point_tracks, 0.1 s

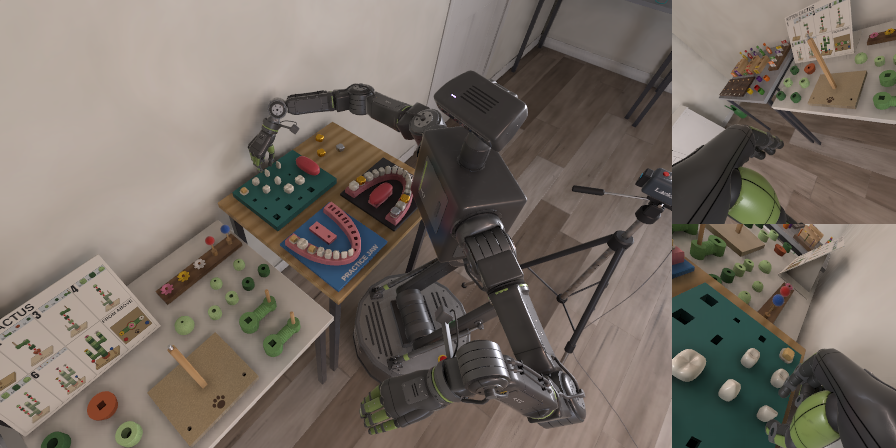R -263 -215 1479, -1 61 79, -67 59 -46, 16, tips 15 25 124, 15 68 125, 6 43 74, -10 40 66, -21 39 59. L 113 335 748, -1 60 80, 98 -14 12, 96, tips 15 12 123, 21 -106 124, 4 -106 125, -13 -107 122, -28 -104 102. Base. Camera 1124, 1 -61 -80
0: (260.0, 140.5, 1.385)
1: (268.2, 163.0, 1.488)
2: (261.0, 168.0, 1.471)
3: (0.015, 0.025, 0.124)
4: (0.015, 0.068, 0.125)
5: (0.006, 0.043, 0.074)
6: (-0.010, 0.040, 0.066)
7: (-0.021, 0.039, 0.059)
10: (404.1, 382.5, 0.652)
11: (424.1, 394.8, 0.754)
12: (364.7, 406.4, 0.741)
13: (0.015, 0.012, 0.123)
14: (0.021, -0.106, 0.124)
15: (0.004, -0.106, 0.125)
16: (-0.013, -0.107, 0.122)
17: (-0.028, -0.104, 0.102)
base: (0.000, 0.000, 0.000)

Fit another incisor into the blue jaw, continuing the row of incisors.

0: (261.7, 145.1, 1.401)
1: (269.2, 167.4, 1.503)
2: (262.9, 171.7, 1.489)
3: (0.015, 0.026, 0.124)
4: (0.015, 0.067, 0.125)
5: (0.006, 0.043, 0.075)
6: (-0.010, 0.039, 0.066)
7: (-0.021, 0.039, 0.060)
10: (404.1, 382.3, 0.652)
11: (424.1, 394.7, 0.754)
12: (364.7, 406.3, 0.741)
